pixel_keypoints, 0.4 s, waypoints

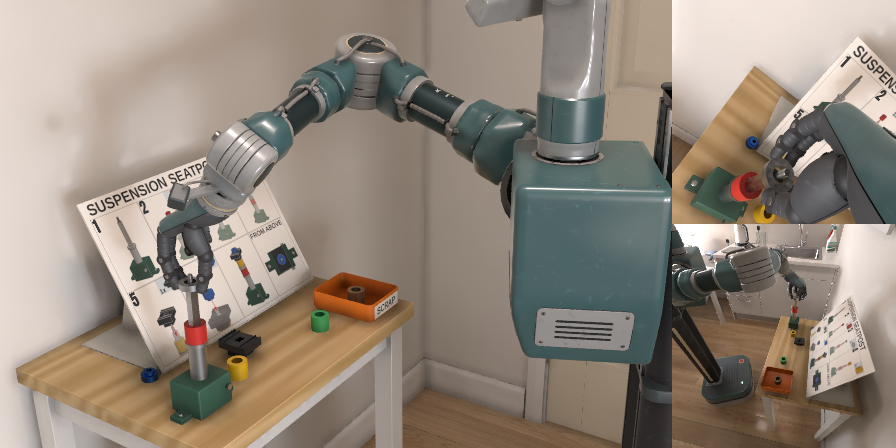R -210 81 1215, 3 93 37, -82 -19 54, 27, tips 15 23 124, 24 64 126, 6 65 126, -10 43 56, -22 42 51. Base. Camera 1469, -3 -93 -36

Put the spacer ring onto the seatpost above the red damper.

R347501510363620513347613507t501514497i499492498m500495498r500500500l500500500
